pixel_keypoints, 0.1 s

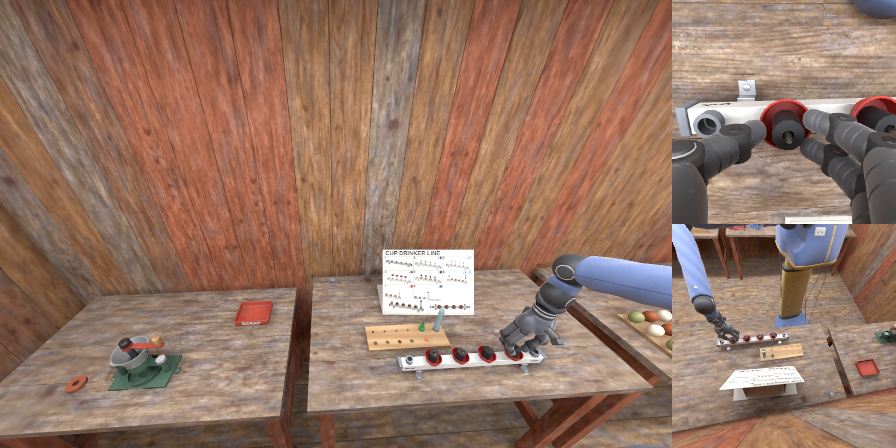R 653 442 804, -6 88 48, -100 -6 -1, 33, tips 0 -28 177, 15 27 178, -15 27 178. Base. Camera 886, -1 -87 -49

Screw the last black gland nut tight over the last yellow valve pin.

R693648504684676516673686487t500500500i500500500m500501500 B500500500
